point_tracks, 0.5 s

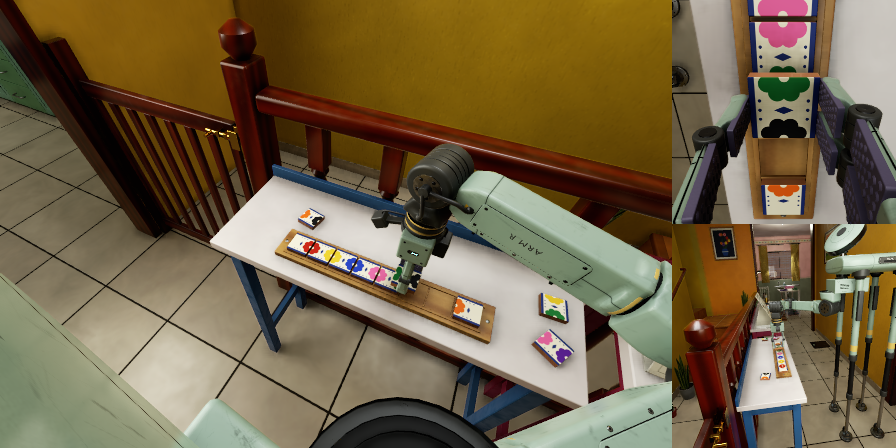R 140 98 605, -1 66 75, 45 -67 60, 48. Base. Camera 578, 0 -67 -74
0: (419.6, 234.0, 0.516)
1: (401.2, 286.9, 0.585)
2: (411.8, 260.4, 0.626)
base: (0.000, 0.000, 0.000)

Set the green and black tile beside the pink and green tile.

0: (430.6, 242.7, 0.518)
1: (411.7, 293.6, 0.588)
2: (420.7, 268.9, 0.625)
